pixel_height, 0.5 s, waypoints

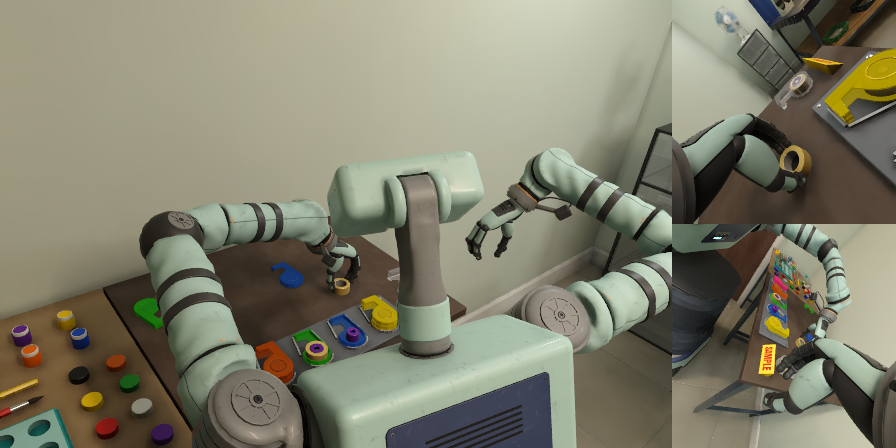R 345 567 920, 0 100 0, -98 0 -18, 30, tips 12 18 105, 18 61 105, 3 60 106. L 52 665 935, 0 100 0, -76 0 -64, 36, tips 13 -13 105, 18 -62 105, 3 -62 105. Base. Camera 689, 3 49 87, 100 -6 0

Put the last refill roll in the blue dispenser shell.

R487252122500500500501t500499500i500500500m501501500 L341281021500500500482t501482497i500512498m500507498
